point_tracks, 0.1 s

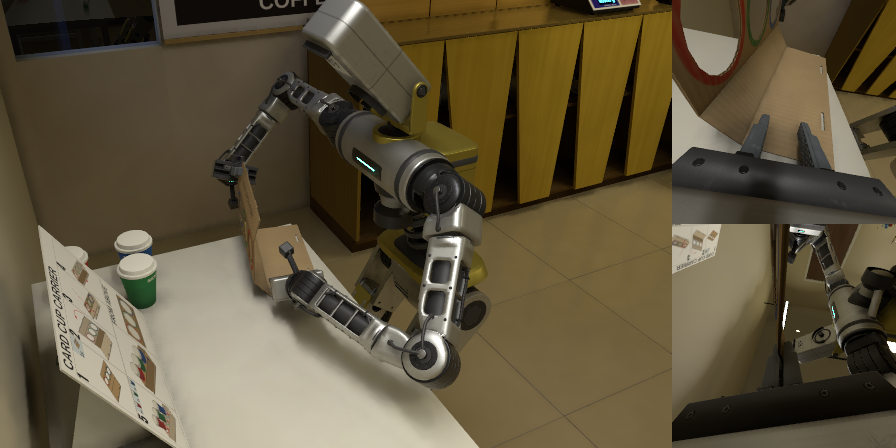R -231 -128 1546, 35 7 -93, 92 16 36, 2. L -110 131 1433, -28 1 96, 95 -16 28, 40. Base. Camera 854, 0 -86 -50
0: (231.9, 171.4, 1.659)
1: (237.1, 170.3, 1.542)
2: (245.8, 172.0, 1.550)
10: (298.8, 285.1, 1.318)
11: (299.5, 278.0, 1.442)
12: (274.0, 282.8, 1.425)
base: (0.000, 0.000, 0.000)

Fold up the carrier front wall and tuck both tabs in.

0: (240.6, 169.9, 1.663)
1: (253.3, 169.5, 1.553)
2: (260.1, 173.0, 1.562)
10: (299.0, 287.5, 1.321)
11: (300.0, 281.5, 1.445)
12: (274.5, 286.4, 1.428)
